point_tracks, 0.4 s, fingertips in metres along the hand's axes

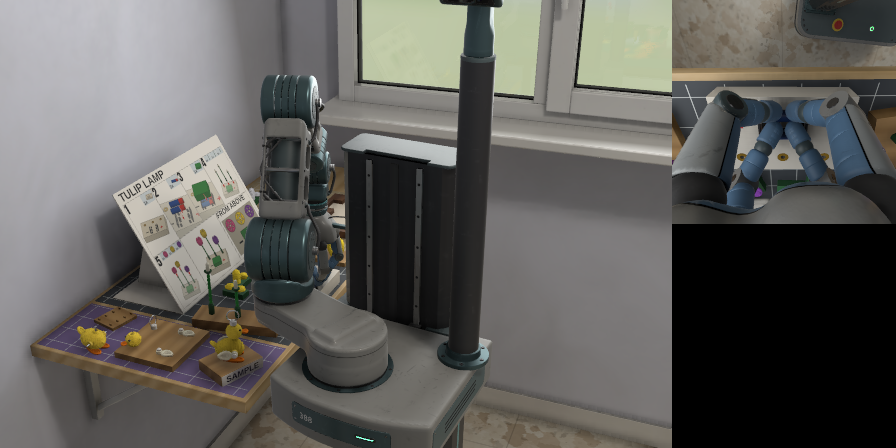R -45 117 1893, 2 91 42, -93 16 -32, 12, tips 0 -16 156, 16 0 156, 0 15 156, -15 0 156. Base. Camera 967, -2 -91 -42
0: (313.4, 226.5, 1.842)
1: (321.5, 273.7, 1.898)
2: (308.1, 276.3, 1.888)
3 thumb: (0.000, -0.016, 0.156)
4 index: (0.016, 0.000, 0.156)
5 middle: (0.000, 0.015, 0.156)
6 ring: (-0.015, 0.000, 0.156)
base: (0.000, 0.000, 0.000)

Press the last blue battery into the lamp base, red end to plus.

0: (308.3, 216.0, 1.829)
1: (319.0, 262.8, 1.888)
2: (300.6, 266.3, 1.876)
3 thumb: (0.000, -0.021, 0.158)
4 index: (0.020, 0.000, 0.158)
5 middle: (0.000, 0.021, 0.158)
6 ring: (-0.020, 0.000, 0.157)
